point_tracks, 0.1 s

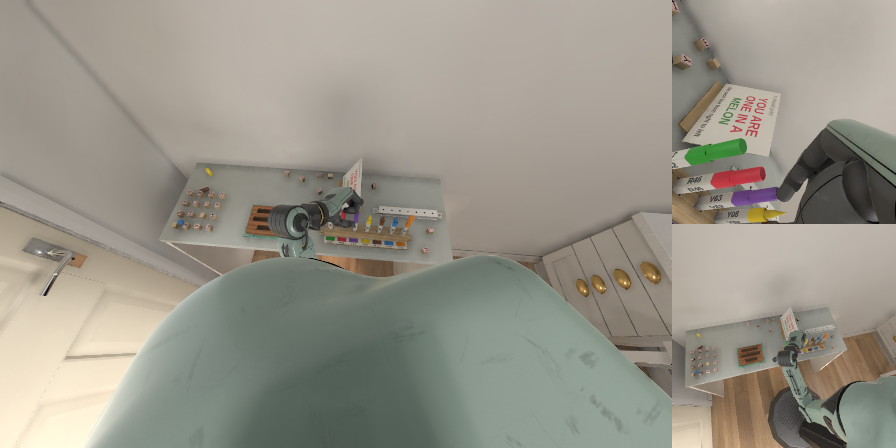R 52 -22 696, 59 42 69, 27 -91 32, 12, tips 19 35 148, 20 80 150, 8 52 89, -13 49 79. Base. Head -33 62. Camera 776, 0 -47 -88
0: (328.3, 196.6, 0.613)
1: (350.5, 220.5, 0.691)
2: (353.1, 211.4, 0.701)
3: (0.019, 0.035, 0.148)
4: (0.020, 0.080, 0.150)
5: (0.008, 0.052, 0.089)
6: (-0.013, 0.049, 0.079)
base: (0.000, 0.000, 0.000)
head: (-0.576, 1.084)

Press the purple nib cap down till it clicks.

0: (323.1, 189.8, 0.604)
1: (346.0, 215.1, 0.681)
2: (348.4, 206.6, 0.691)
4: (0.021, 0.075, 0.149)
6: (-0.013, 0.048, 0.079)
